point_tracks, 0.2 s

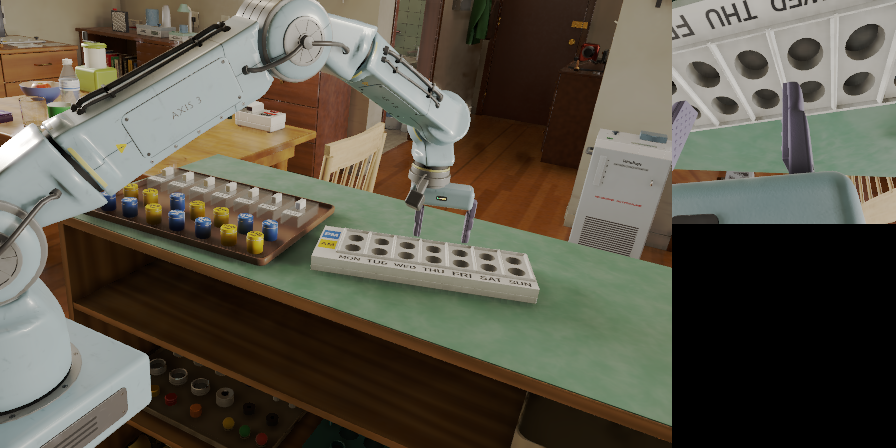R 150 9 985, -8 91 40, -98 -14 11, 72. Base. Camera 469, 8 -92 -39
0: (430.3, 163.0, 0.937)
1: (446.2, 231.8, 0.980)
2: (394.0, 224.4, 0.990)
base: (0.000, 0.000, 0.000)

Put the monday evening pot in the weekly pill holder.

0: (429.2, 167.2, 0.940)
1: (445.1, 235.5, 0.983)
2: (393.1, 228.2, 0.993)
